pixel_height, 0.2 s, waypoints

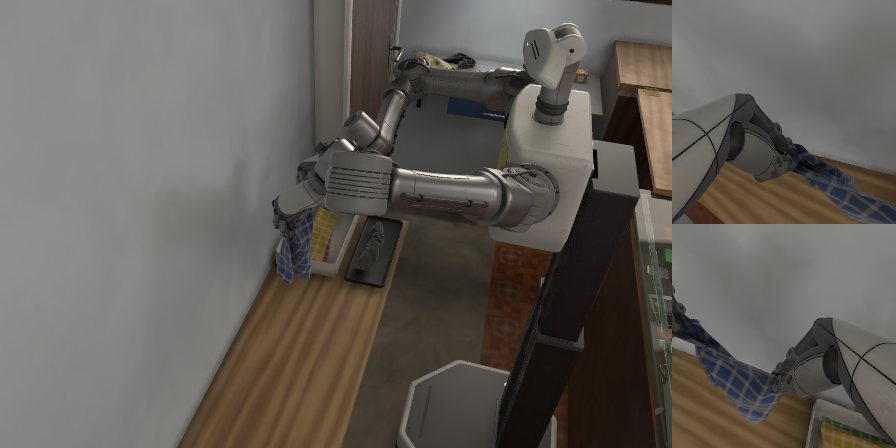R -60 1008 1242, -11 85 -52, -98 0 20, 0, tips 17 41 136, 25 53 135, 8 53 136, -12 51 131. L -104 954 1083, -9 98 19, 90 0 43, 0, tips 17 -40 135, 25 -53 135, 7 -53 136, -11 -51 131. Base. Camera 1371, 1 66 75, 100 -1 0

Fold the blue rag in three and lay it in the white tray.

Rt504534486i497485493m498490495 L288224417500500499500t503476491i496513494m499508495r500500500 B500500500
